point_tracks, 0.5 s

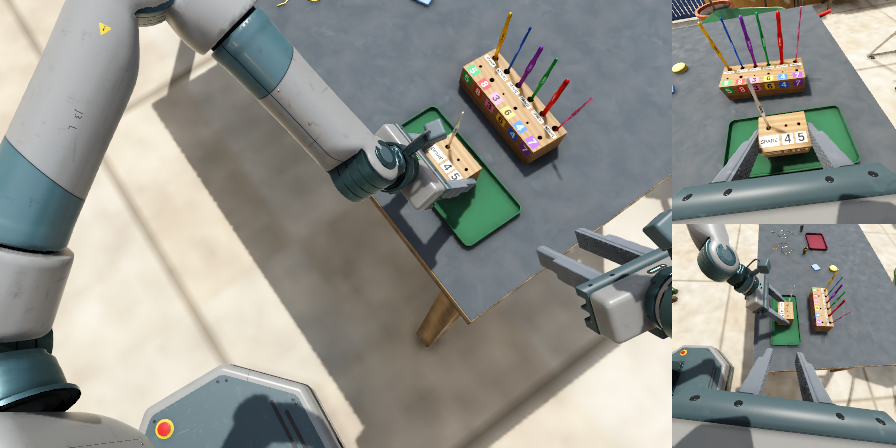R 278 30 648, -18 -22 96, 91 -41 8, 42. L 190 -99 896, 60 -11 79, 55 78 -31, 80. Camera 871, -7 -32 -94
0: (637.4, 279.6, 0.533)
1: (543.2, 258.5, 0.646)
2: (588.5, 237.4, 0.650)
10: (414.2, 165.1, 0.801)
11: (467.6, 186.2, 0.881)
12: (431.0, 141.6, 0.911)

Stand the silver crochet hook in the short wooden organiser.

0: (637.5, 279.4, 0.533)
1: (543.4, 258.6, 0.646)
2: (588.7, 237.4, 0.650)
10: (413.6, 166.9, 0.808)
11: (473.4, 195.7, 0.882)
12: (423.5, 135.7, 0.924)
